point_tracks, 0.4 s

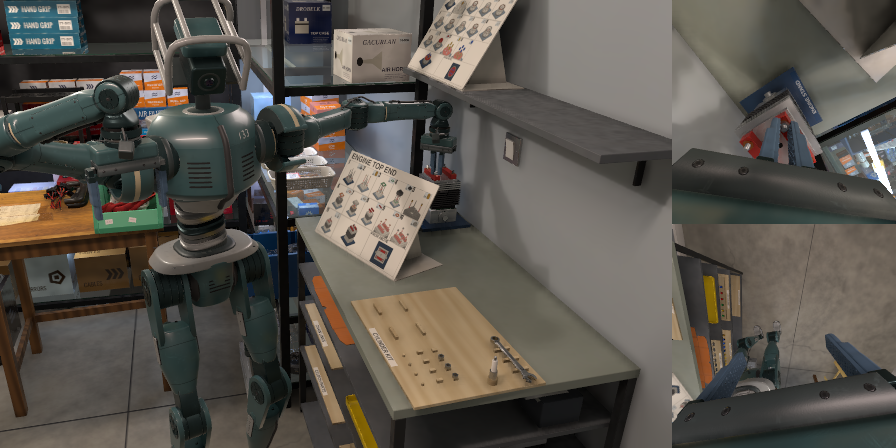R -384 -33 1138, -1 92 40, -82 22 -53, 110. L 340 -179 2050, -1 93 38, -87 -19 46, 12. Base. Camera 842, 1 -92 -40
0: (122.4, 143.2, 1.091)
1: (163.9, 198.4, 1.173)
2: (94.9, 212.5, 1.103)
10: (438.1, 135.4, 2.005)
11: (431.0, 169.4, 2.057)
12: (440.1, 170.9, 2.043)
base: (0.000, 0.000, 0.000)

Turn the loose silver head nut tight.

0: (122.4, 143.3, 1.090)
1: (163.9, 198.4, 1.173)
2: (94.9, 212.5, 1.103)
10: (438.1, 135.4, 2.004)
11: (432.2, 169.4, 2.057)
12: (438.9, 170.9, 2.042)
